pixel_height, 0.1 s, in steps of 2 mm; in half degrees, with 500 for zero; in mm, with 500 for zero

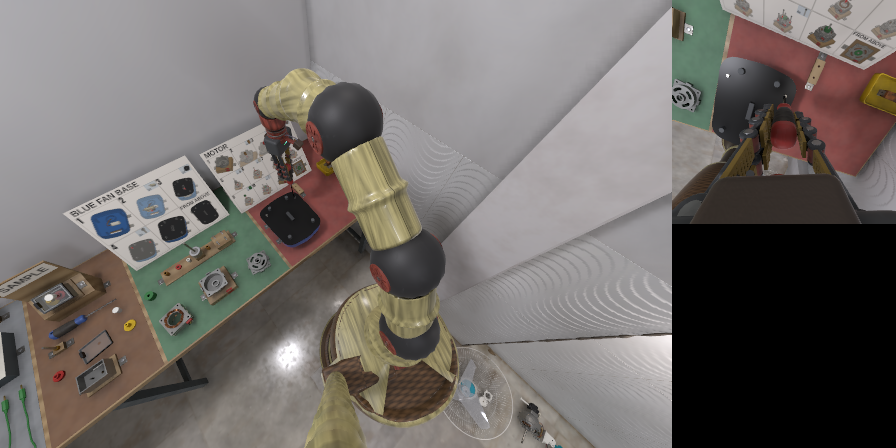R -188 657 610, 0 100 0, 44 0 90, 28. Camera 1704, 0 87 50, 100 0 0

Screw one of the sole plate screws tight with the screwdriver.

R287172521500564500472
